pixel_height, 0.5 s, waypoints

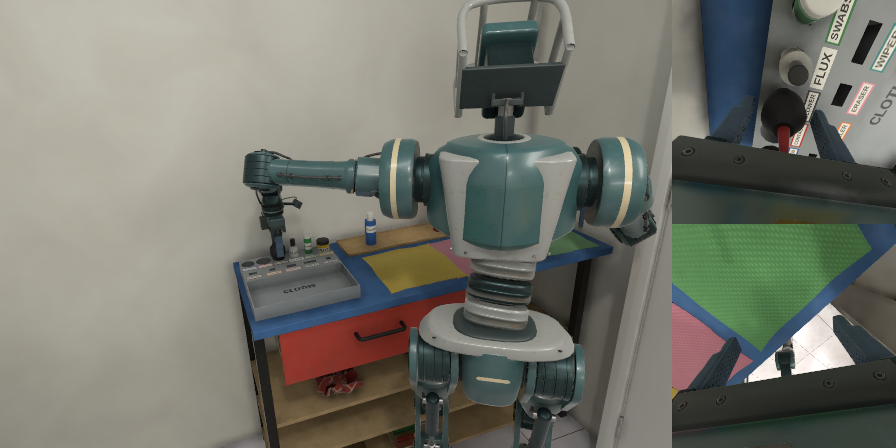R 672 582 1348, 0 100 0, 96 0 -27, 110. L -225 610 1334, 0 100 0, 31 0 -95, 68. Base. Camera 685, -2 37 93, 100 6 0

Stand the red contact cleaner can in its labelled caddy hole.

R559221103 L276223159 B500500500
